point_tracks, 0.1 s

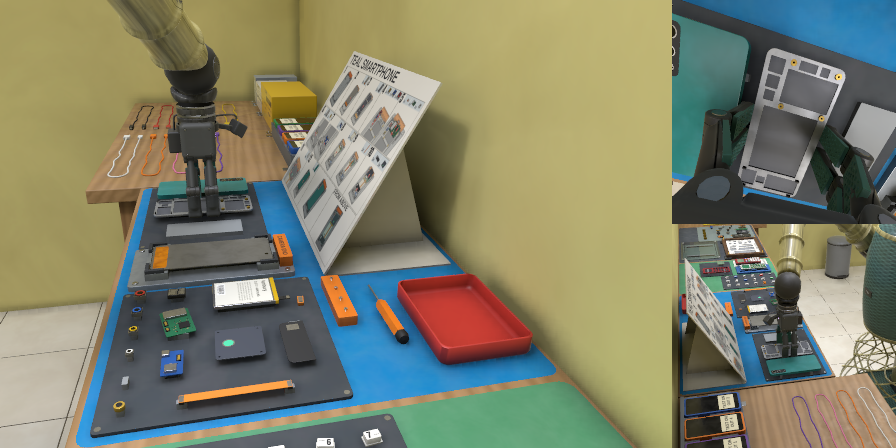R -236 -42 954, -2 92 40, 23 39 -89, 80. Camera 359, 2 -92 -39
0: (197.2, 133.8, 0.906)
1: (202.8, 190.4, 0.998)
2: (203.2, 209.9, 0.909)

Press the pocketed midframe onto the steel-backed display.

0: (197.2, 132.4, 0.905)
1: (202.8, 190.0, 0.993)
2: (203.2, 207.7, 0.912)
